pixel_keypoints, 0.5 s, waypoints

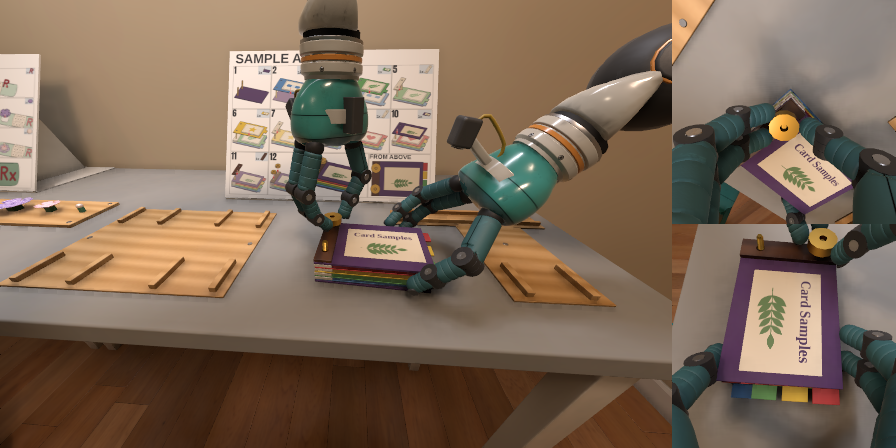R 88 29 275, -68 60 43, 3 -56 83, 88, tips 0 -54 146, 12 52 146, -12 50 146. L -5 -15 295, -1 87 50, 79 -30 53, 20, tips 0 21 146, 12 -15 146, -12 -17 146. Base. Head -3 30. Camera 189, 0 -87 -50

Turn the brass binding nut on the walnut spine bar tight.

R668433498581575527563502477t500507500i500495500m500494500 L496325497495467534497494453t500504500i500491500m500492500 B500499500
